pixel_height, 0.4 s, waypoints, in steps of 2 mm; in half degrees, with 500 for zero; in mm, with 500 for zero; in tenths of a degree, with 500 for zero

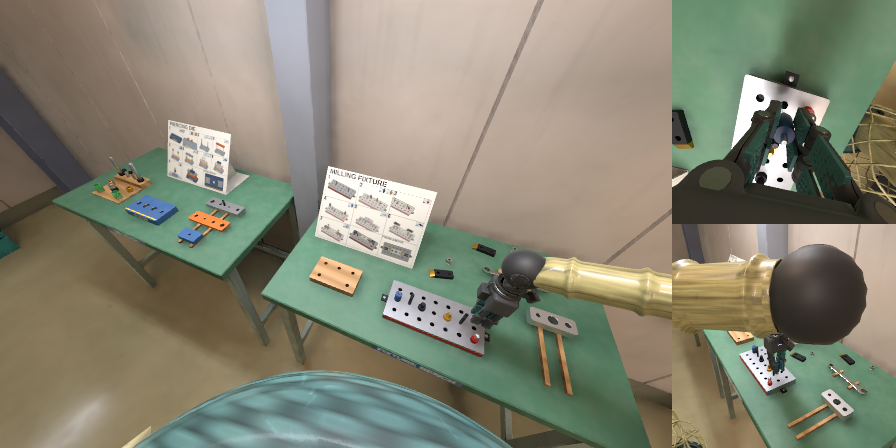R 420 691 323, 0 100 0, -40 0 -91, 18. Base. Camera 1643, 0 70 71, 100 0 0

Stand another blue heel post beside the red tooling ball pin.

R478320463499501500492 B500500500
